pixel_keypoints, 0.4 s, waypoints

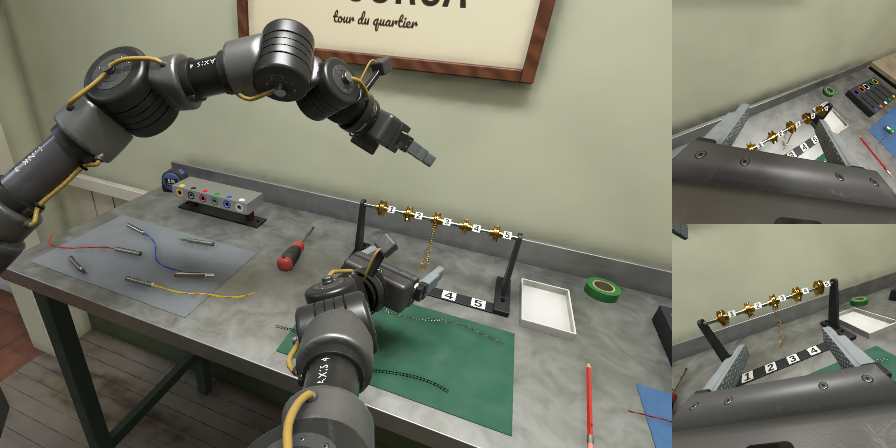R 125 65 715, 60 -24 76, 79 33 -52, 103. L 133 -136 743, 71 30 64, 47 47 -75, 92. Camera 1359, 6 -88 -47

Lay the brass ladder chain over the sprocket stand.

R528586469535530477602572470 L509335462580402454537366477
